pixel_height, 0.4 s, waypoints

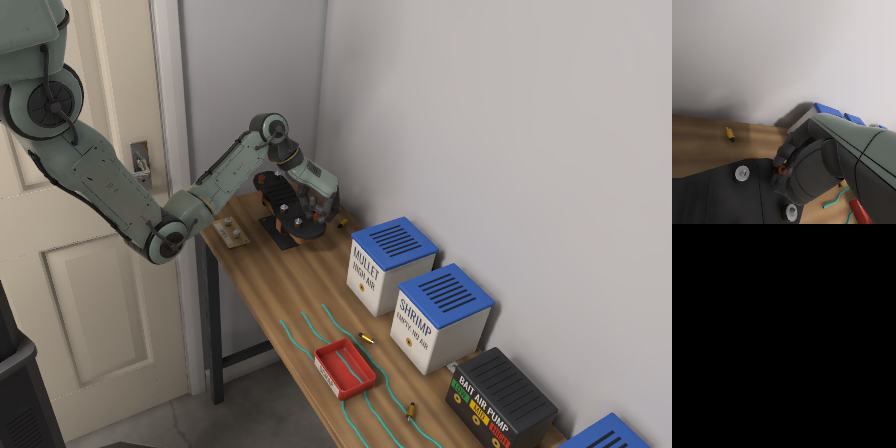R 33 894 1172, -1 100 -1, 99 1 -11, 10, tips 20 41 148, 31 69 150, 8 71 150, -13 49 74. Base. Camera 1014, 6 62 79, 100 -9 0

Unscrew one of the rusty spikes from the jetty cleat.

R315213120501432500490t500512497i498493498m500494498r500501495 B500500500
